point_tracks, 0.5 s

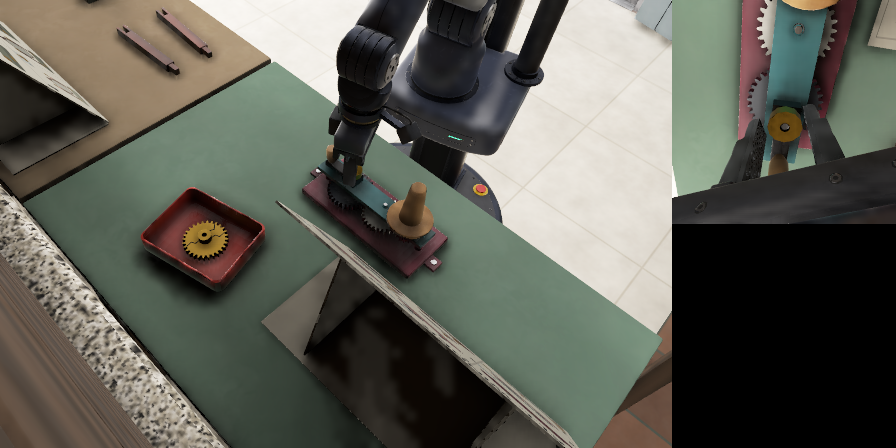R 30 -93 904, -5 58 82, -33 76 -56, 38. Base. Camera 761, 6 -58 -81
0: (359.7, 114.5, 0.807)
1: (358.5, 155.5, 0.921)
2: (347.6, 179.8, 0.888)
base: (0.000, 0.000, 0.000)

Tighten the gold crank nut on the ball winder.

0: (360.0, 114.8, 0.806)
1: (342.4, 157.4, 0.916)
2: (364.5, 178.7, 0.892)
